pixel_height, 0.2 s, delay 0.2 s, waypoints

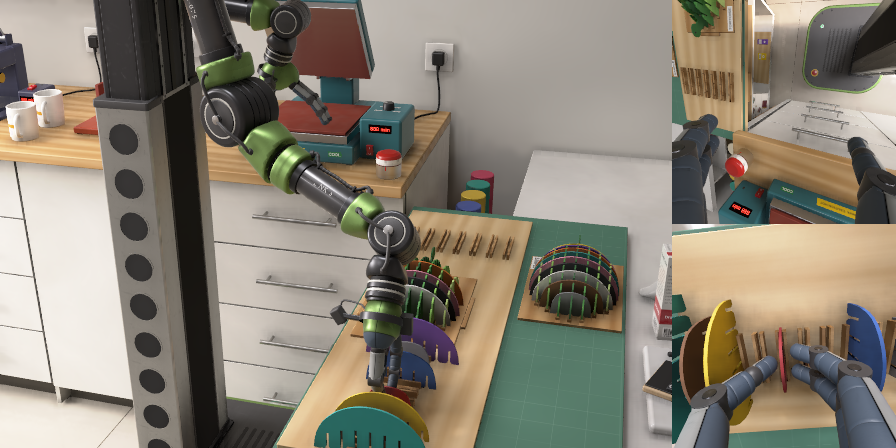R 60 802 1195, 0 100 0, 29 0 96, 13, tips 0 -15 145, 12 15 147, -12 15 147. L -101 599 1926, 29 95 -9, -91 31 28, 126, tips 0 75 145, 12 -74 147, -12 -74 147. Base. Camera 859, -1 40 92, 100 2 0

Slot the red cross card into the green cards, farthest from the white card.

R382387053501499500491t500504501i500494500m500494500 L294124260500500499500 B500500500
